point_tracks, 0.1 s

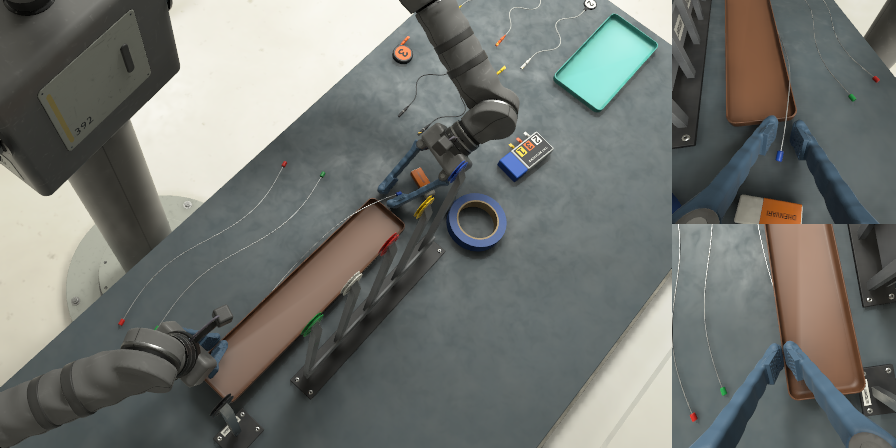R -206 207 1225, 20 8 98, 74 64 -20, 2. L 105 -56 1399, -73 58 36, -51 -81 29, 17. Camera 1284, 8 -37 -92
0: (185.8, 351.2, 1.108)
1: (209.5, 340.4, 1.228)
2: (218.4, 349.1, 1.223)
10: (437.8, 156.0, 1.356)
11: (384.4, 186.4, 1.404)
12: (394.4, 201.7, 1.393)

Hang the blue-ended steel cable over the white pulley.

0: (185.7, 351.2, 1.108)
1: (209.7, 340.7, 1.227)
2: (218.0, 348.7, 1.223)
10: (437.7, 156.2, 1.357)
11: (386.6, 190.1, 1.402)
12: (392.1, 198.4, 1.397)
